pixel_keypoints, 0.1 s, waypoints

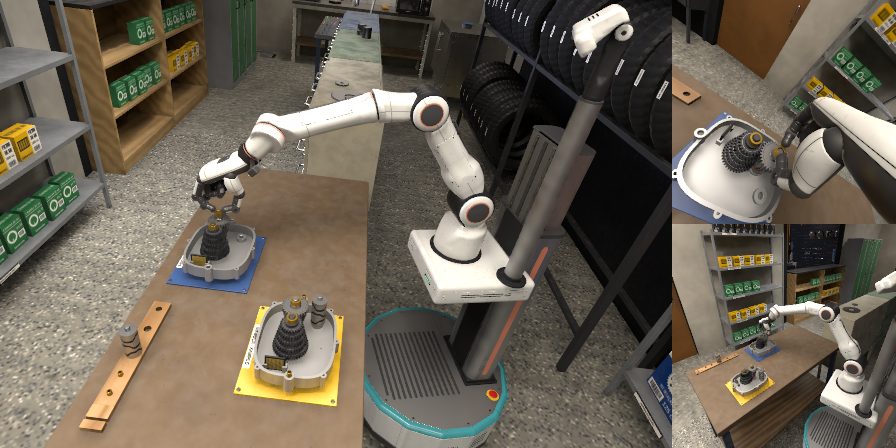R -339 -36 1213, -14 81 57, -99 -16 -2, 6, tips 25 46 155, 26 83 158, 10 64 90, -14 61 80, -31 59 72. Base. Camera 839, 10 -82 -57

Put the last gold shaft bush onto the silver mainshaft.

R382429504386484503380482503t502514494i502487493m500500500r500500500l501500500 B500499500
